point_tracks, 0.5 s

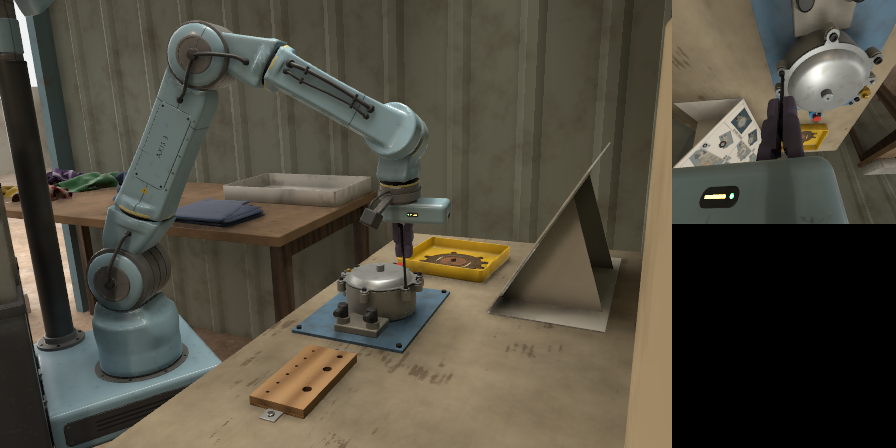R 112 42 901, 9 94 33, -92 -5 39, 3. Base. Camera 405, -4 -97 -24
0: (398.4, 179.0, 0.861)
1: (408.8, 248.6, 0.896)
2: (395.6, 247.7, 0.905)
base: (0.000, 0.000, 0.000)

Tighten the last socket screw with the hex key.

0: (399.1, 181.4, 0.857)
1: (407.5, 251.6, 0.892)
2: (396.8, 249.7, 0.903)
